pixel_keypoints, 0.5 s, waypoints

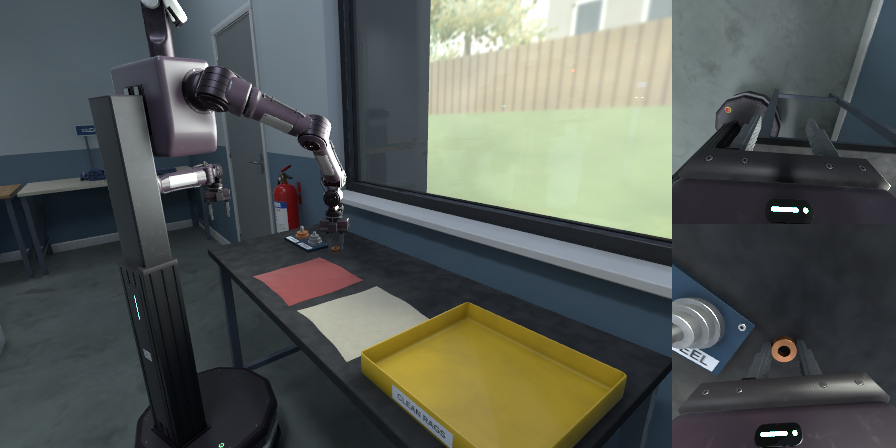R -1 95 1492, 5 96 29, 98 2 -21, 35. L -540 -38 1717, 5 96 28, 83 -20 52, 64. Base. Camera 526, -5 -96 -28

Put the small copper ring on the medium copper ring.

R493460496490503494499503496 L380449500393484500375489500 B500500500
